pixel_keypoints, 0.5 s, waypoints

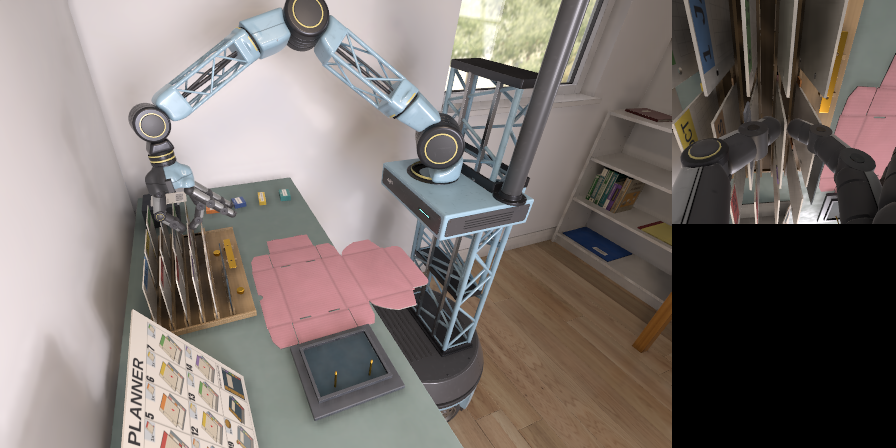R -408 0 992, 10 86 51, 92 -27 27, 6, tips 0 -15 176, 30 123 159, 0 14 178, -30 123 159. Base. Camera 717, 3 -84 -55

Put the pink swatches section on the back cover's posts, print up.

R336441502348501503355498501t500504500i500502498m500493500r500502498
